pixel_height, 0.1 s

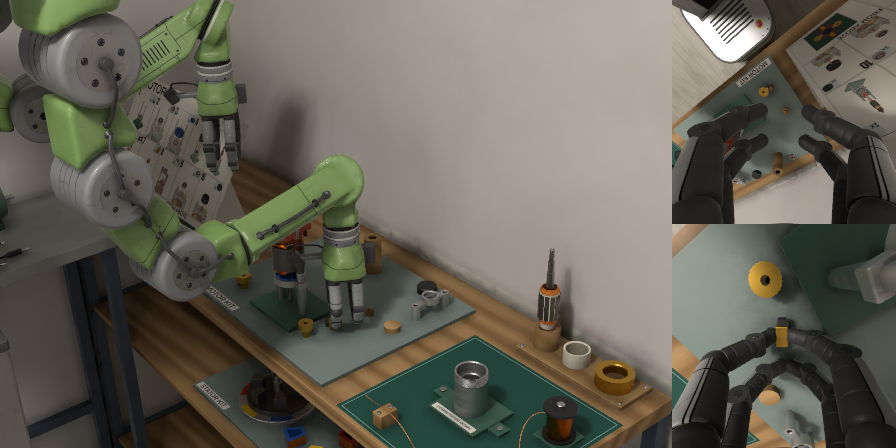R -25 899 1390, 0 100 0, -11 0 99, 6, tips 19 -12 146, 18 9 146, -18 6 146, -18 -3 146. L -228 686 1587, 1 100 0, -1 0 100, 33, tips 18 25 146, 18 -24 146, -18 -25 147, -18 24 147. Base. Camera 927, -2 46 89, 100 5 0

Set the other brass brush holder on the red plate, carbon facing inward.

R345314034500500500494t500519490i500473485m500474484r500528483 L224158242500500500500t500501500i500499500m500501500r500499500 B500500500
